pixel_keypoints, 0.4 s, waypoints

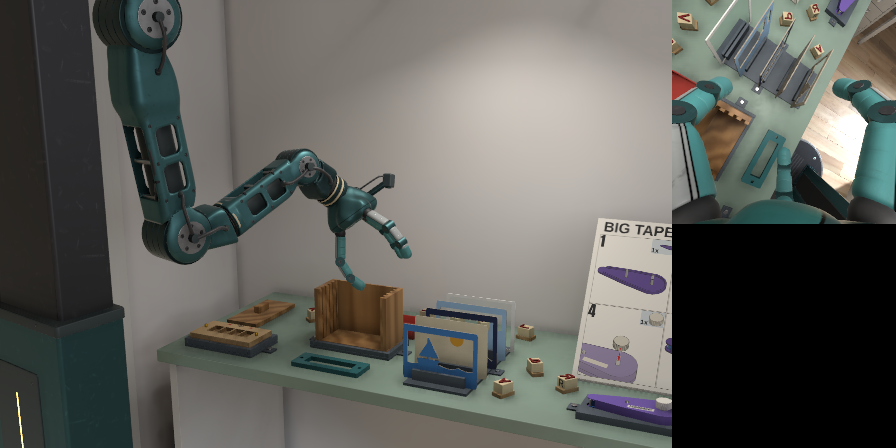R 94 69 1675, 59 81 -3, -40 25 -88, 115, tips 0 -68 153, 56 32 153, -56 32 153. Camera 642, -2 -97 -22

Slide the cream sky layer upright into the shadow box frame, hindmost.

R527450493574522483552542498t500511500i485491500m515491500
